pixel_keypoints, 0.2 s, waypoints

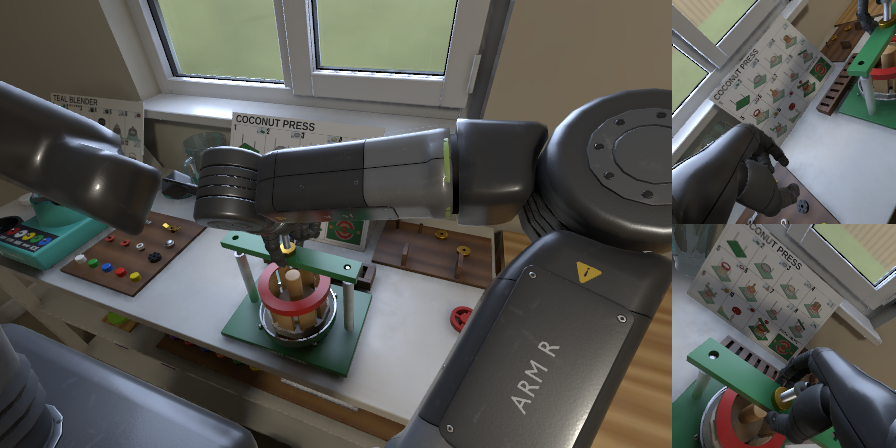R -78 43 512, 1 74 67, 33 -63 70, 30, tips 16 22 125, 24 67 125, 7 67 125, -10 43 56, -22 42 51. L -401 -32 585, 4 77 64, -71 47 -53, 14, tips 15 -26 124, 15 -67 126, 7 -43 74, -10 -40 66, -22 -39 59. Base. Camera 1288, -4 -77 -64

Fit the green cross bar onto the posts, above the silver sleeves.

R444453506449551516458529495t503527492i498488497m499487495r500500500l500500500 L257388500t500501500i500500500m500500499r500500500l501500499 B500500500
